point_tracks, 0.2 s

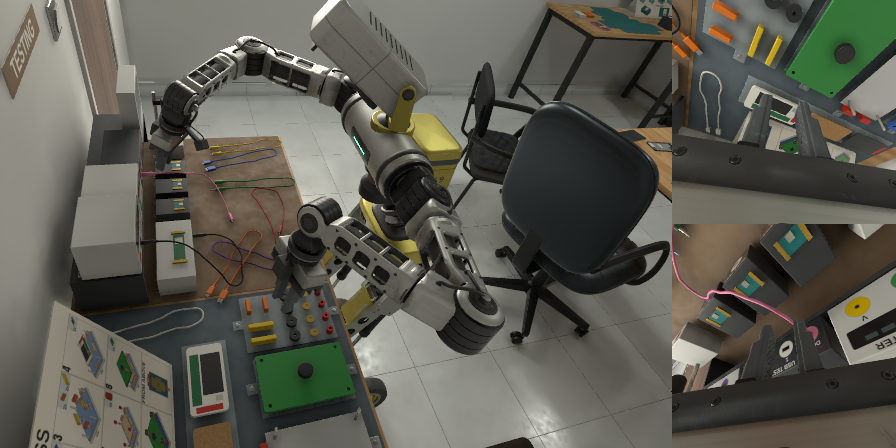R -442 -159 1148, -44 60 67, -22 65 -73, 22. L -103 147 871, -37 76 54, 53 65 -55, 26. Base. Camera 902, 15 -71 -69
0: (172.1, 126.5, 1.068)
1: (166.8, 156.8, 1.163)
2: (158.6, 165.7, 1.133)
10: (302.1, 254.0, 0.806)
11: (287.6, 307.4, 0.858)
12: (276.5, 289.9, 0.883)
base: (0.000, 0.000, 0.000)

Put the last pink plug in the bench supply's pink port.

0: (176.5, 128.5, 1.064)
1: (175.6, 157.4, 1.166)
2: (163.4, 164.6, 1.138)
10: (302.2, 254.0, 0.806)
11: (287.7, 307.4, 0.858)
12: (276.6, 289.9, 0.883)
